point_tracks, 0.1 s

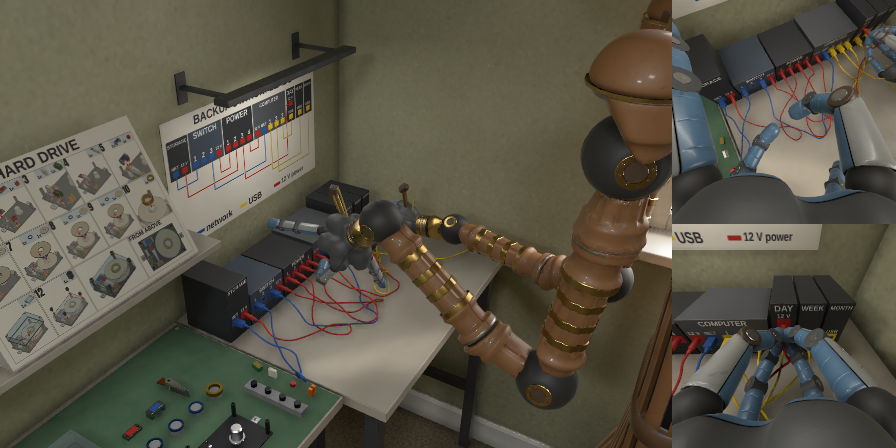R 84 -12 1892, -82 -9 57, 51 35 79, 0, tips 0 -10 179, 9 0 179, 1 10 179, -11 0 180. L -21 71 1485, -37 27 89, 37 -83 41, 25, tips 0 22 163, 145 0 159, 0 -23 163, -144 0 159. Base. Camera 1011, 0 -87 -49
0: (400.3, 222.7, 1.824)
1: (362.3, 217.7, 1.884)
2: (365.6, 220.2, 1.900)
3: (0.000, -0.010, 0.179)
4: (0.009, 0.000, 0.179)
5: (0.001, 0.010, 0.179)
6: (-0.011, 0.000, 0.180)
10: (346.1, 241.4, 1.379)
11: (329.2, 246.0, 1.494)
12: (321.8, 263.1, 1.476)
13: (0.000, 0.022, 0.163)
14: (0.145, 0.000, 0.159)
15: (0.000, -0.023, 0.163)
16: (-0.144, 0.000, 0.159)
base: (0.000, 0.000, 0.000)

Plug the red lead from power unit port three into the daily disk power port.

0: (399.7, 223.3, 1.825)
1: (361.9, 217.7, 1.885)
2: (365.1, 220.1, 1.901)
3: (0.000, 0.003, 0.171)
4: (-0.011, 0.000, 0.166)
5: (0.000, -0.010, 0.166)
6: (0.011, 0.000, 0.166)
10: (346.1, 241.5, 1.378)
11: (329.3, 246.0, 1.494)
12: (321.8, 263.1, 1.476)
14: (0.146, 0.000, 0.157)
16: (-0.146, 0.000, 0.157)
